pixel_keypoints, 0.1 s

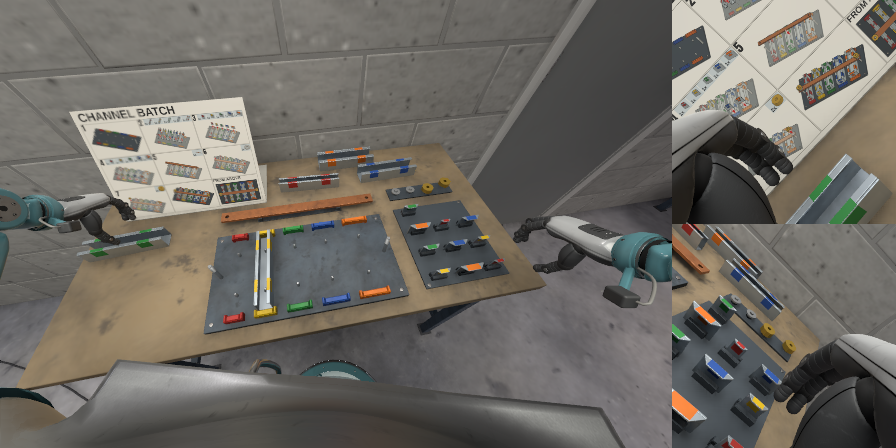R 406 58 466, -2 47 88, -19 -87 46, 50, tips 15 14 124, 21 79 125, 4 79 125. L -537 10 560, 0 59 81, 9 81 -58, 59, tips 15 -10 124, 21 -84 126, 4 -84 125. Base. Head 5 54. Camera 548, 0 -59 -81

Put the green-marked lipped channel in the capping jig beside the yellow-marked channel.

R751500500703566497682516503t500500500i500500500m500500500 L230462520270528518281491515t500500500i500500500m500500500
